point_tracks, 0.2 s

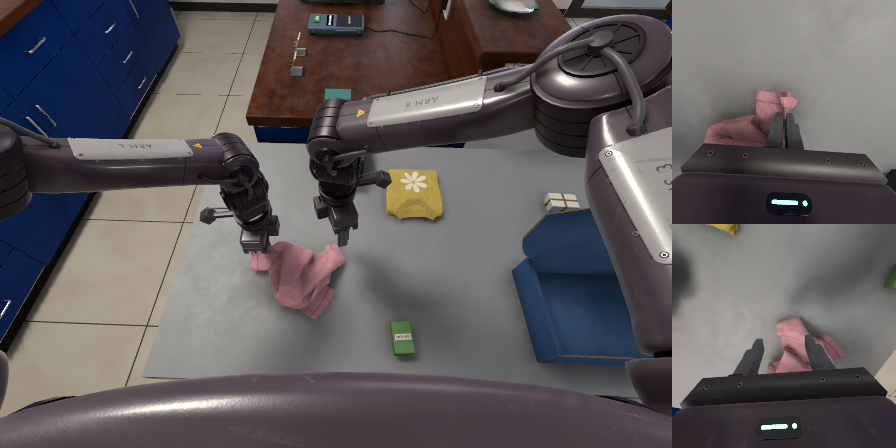R 4 10 694, 0 54 84, 30 80 -51, 59. L -167 55 746, 0 54 84, 0 -84 54, 3. Base. Head 0 57. Camera 706, 0 -54 -84
0: (336.7, 194.2, 0.593)
1: (331.5, 213.5, 0.714)
2: (342.3, 242.6, 0.674)
10: (253.5, 218.2, 0.645)
11: (265.2, 241.8, 0.752)
12: (264.0, 250.5, 0.739)
base: (0.000, 0.000, 0.000)
head: (-0.001, 1.000)

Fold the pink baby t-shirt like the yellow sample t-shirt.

0: (334.7, 196.2, 0.601)
1: (328.6, 215.9, 0.721)
2: (340.9, 242.8, 0.683)
10: (247.1, 217.1, 0.642)
11: (259.7, 241.2, 0.749)
12: (258.5, 249.4, 0.737)
